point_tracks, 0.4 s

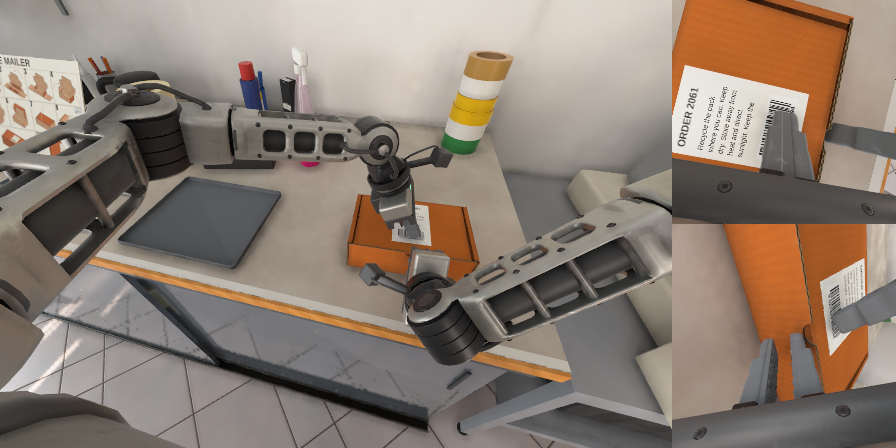R 146 83 482, 14 -12 98, 11 -98 -14, 14. L 153 14 504, 47 66 58, -17 72 -67, 0. Base. Head 14 46. Camera 459, 0 -70 -72
0: (426.1, 292.1, 0.365)
1: (411.4, 275.8, 0.485)
2: (414.2, 258.6, 0.480)
10: (392.3, 184.3, 0.434)
11: (413.2, 233.9, 0.498)
12: (412.9, 226.4, 0.511)
base: (0.000, 0.000, 0.000)
head: (0.249, 0.798)

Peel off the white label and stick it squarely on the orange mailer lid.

0: (428.4, 291.3, 0.360)
1: (413.0, 275.9, 0.481)
2: (415.8, 258.3, 0.476)
10: (391.7, 185.8, 0.431)
11: (412.5, 236.6, 0.493)
12: (412.2, 229.0, 0.506)
